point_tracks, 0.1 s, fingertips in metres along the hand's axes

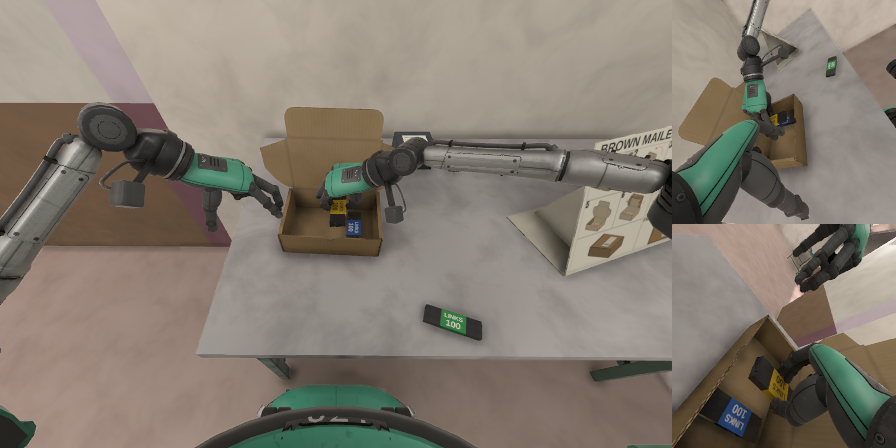R 6 -45 598, -8 35 93, -99 -11 -4, 29, tips 13 24 124, 24 69 126, 7 67 125, -10 43 56, -22 42 50. L -166 -11 461, 0 62 78, -94 27 -21, 96, tips 15 12 123, 24 -106 124, 6 -107 125, -10 -40 66, -22 -39 60. Base. Head 0 46. Camera 1318, 0 -62 -78
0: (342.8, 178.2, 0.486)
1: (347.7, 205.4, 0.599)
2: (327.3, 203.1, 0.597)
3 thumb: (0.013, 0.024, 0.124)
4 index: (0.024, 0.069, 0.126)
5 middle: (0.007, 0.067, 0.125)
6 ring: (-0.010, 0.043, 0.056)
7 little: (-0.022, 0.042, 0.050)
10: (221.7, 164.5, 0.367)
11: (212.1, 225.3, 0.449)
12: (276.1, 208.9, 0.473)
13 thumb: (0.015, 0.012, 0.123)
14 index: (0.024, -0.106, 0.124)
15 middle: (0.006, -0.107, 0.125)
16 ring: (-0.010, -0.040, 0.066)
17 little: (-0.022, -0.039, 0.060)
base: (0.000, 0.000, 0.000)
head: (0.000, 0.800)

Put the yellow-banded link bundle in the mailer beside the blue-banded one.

0: (336.1, 189.4, 0.509)
1: (339.0, 213.1, 0.622)
2: (325.3, 211.5, 0.620)
3 thumb: (0.017, 0.056, 0.112)
4 index: (0.021, 0.050, 0.120)
5 middle: (0.006, 0.053, 0.120)
6 ring: (-0.010, 0.042, 0.056)
10: (221.8, 164.4, 0.367)
11: (212.2, 225.4, 0.448)
12: (276.3, 208.9, 0.473)
17 little: (-0.021, -0.039, 0.060)
